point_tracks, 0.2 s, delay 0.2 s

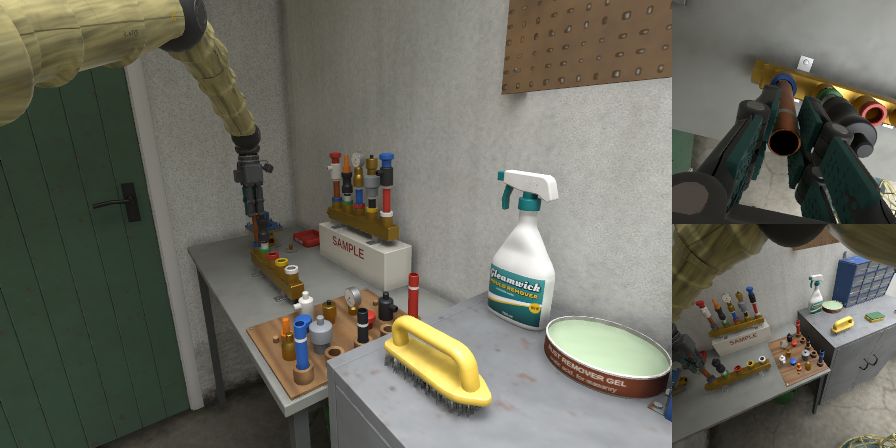R -261 -46 1096, 5 96 27, 52 21 -83, 18. Camera 449, -4 -96 -28
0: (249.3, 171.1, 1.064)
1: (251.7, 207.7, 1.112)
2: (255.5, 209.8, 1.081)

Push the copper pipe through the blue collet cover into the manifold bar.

0: (250.0, 180.0, 1.071)
1: (253.3, 216.4, 1.113)
2: (255.3, 217.7, 1.096)
